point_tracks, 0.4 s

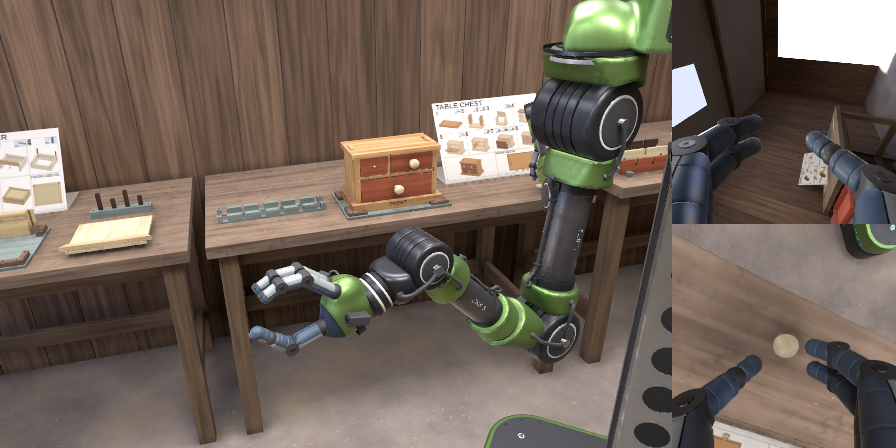R 693 -168 1784, 5 91 41, -73 32 -60, 40, tips 0 -29 145, 12 28 147, -12 28 147. L -90 112 670, -88 -1 -48, -18 94 30, 40, tips 0 29 145, 12 -28 147, -12 -28 147. Base. Camera 1489, -5 -91 -41
0: (545.2, 138.4, 1.735)
1: (545.6, 170.9, 1.802)
2: (536.8, 175.5, 1.766)
3: (0.000, -0.029, 0.145)
4: (0.012, 0.028, 0.147)
5: (-0.012, 0.028, 0.147)
10: (346.3, 305.4, 0.728)
11: (260.9, 332.3, 0.679)
12: (267.4, 290.1, 0.661)
13: (0.000, 0.029, 0.145)
14: (0.012, -0.028, 0.147)
15: (-0.012, -0.028, 0.147)
base: (0.000, 0.000, 0.000)

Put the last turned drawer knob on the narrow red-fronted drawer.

0: (544.1, 147.0, 1.746)
1: (544.0, 179.2, 1.812)
2: (536.2, 183.4, 1.780)
3: (0.000, -0.025, 0.144)
4: (0.012, 0.025, 0.146)
5: (-0.012, 0.024, 0.146)
10: (346.3, 305.3, 0.728)
11: (260.9, 332.3, 0.679)
12: (267.4, 290.1, 0.661)
